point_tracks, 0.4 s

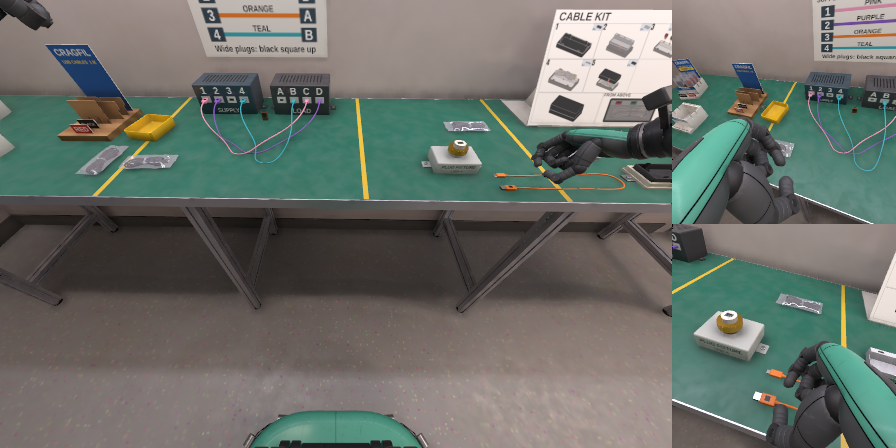R 440 -112 521, -47 56 68, 4 -75 65, 11, tips 17 28 106, 18 65 108, 7 44 74, -10 40 66, -21 39 60. L -329 -227 278, 33 39 86, 63 59 -51, 4, tips 17 -33 107, 18 -61 107, 6 -43 74, -10 -40 66, -22 -39 59. Base. Head 0 35. Camera 387, 0 -65 -76
0: (605.0, 125.3, 0.439)
1: (540.6, 176.2, 0.510)
2: (533.3, 167.4, 0.531)
3: (0.017, 0.028, 0.106)
4: (0.018, 0.065, 0.108)
5: (0.007, 0.044, 0.074)
6: (-0.010, 0.040, 0.066)
7: (-0.021, 0.039, 0.060)
10: (-168.9, -150.1, 0.175)
11: (52.4, 30.0, 0.272)
12: (51.9, 26.3, 0.285)
13: (0.017, -0.033, 0.107)
14: (0.018, -0.061, 0.107)
15: (0.006, -0.043, 0.074)
16: (-0.010, -0.040, 0.066)
17: (-0.022, -0.039, 0.059)
base: (0.000, 0.000, 0.000)
head: (-0.001, 0.617)

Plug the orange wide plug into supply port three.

0: (597.0, 133.8, 0.464)
1: (538.0, 182.2, 0.533)
2: (530.3, 173.7, 0.553)
10: (-170.1, -151.4, 0.175)
11: (51.9, 29.3, 0.272)
12: (51.4, 25.7, 0.284)
13: (0.017, -0.032, 0.107)
17: (-0.021, -0.040, 0.059)
